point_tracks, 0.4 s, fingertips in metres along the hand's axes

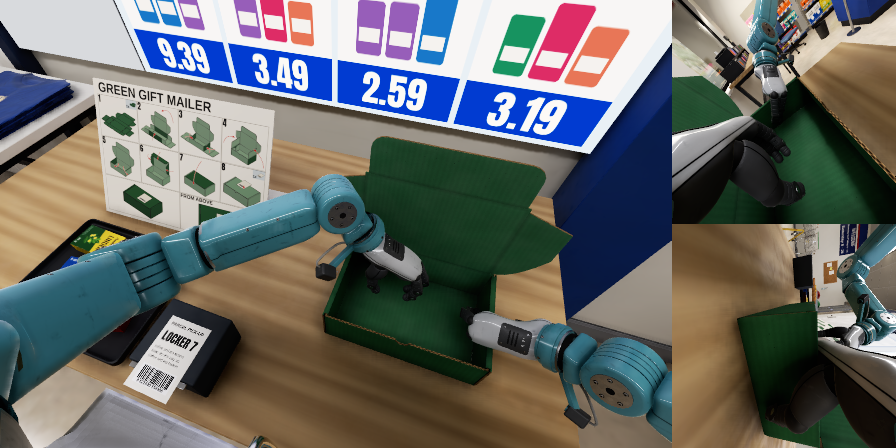R 251 169 592, 6 -2 100, -97 -22 6, 7, tips 13 21 123, 21 43 123, 5 44 124. L 101 120 592, 0 64 77, -99 -13 11, 41, tips 15 -19 124, 21 -75 125, 4 -75 125. Base. Head 19 50. Camera 595, 0 -64 -77
0: (503.1, 341.5, 0.472)
1: (480.9, 318.0, 0.591)
2: (465.8, 314.4, 0.593)
3 thumb: (0.013, 0.021, 0.123)
4 index: (0.021, 0.043, 0.123)
5 middle: (0.005, 0.044, 0.124)
10: (401.0, 251.7, 0.500)
11: (374.0, 286.8, 0.595)
12: (407.6, 292.0, 0.589)
13 thumb: (0.015, -0.019, 0.124)
14 index: (0.021, -0.075, 0.125)
15 middle: (0.004, -0.075, 0.125)
base: (0.000, 0.000, 0.000)
head: (0.337, 0.874)

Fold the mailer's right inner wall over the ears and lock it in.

0: (510.6, 334.6, 0.454)
1: (492.2, 312.9, 0.572)
2: (464.1, 306.4, 0.575)
3 thumb: (0.014, 0.013, 0.124)
4 index: (0.022, 0.067, 0.124)
5 middle: (0.005, 0.061, 0.125)
10: (408.4, 225.0, 0.450)
11: (377.4, 268.1, 0.546)
12: (414.8, 273.7, 0.539)
head: (0.340, 0.874)
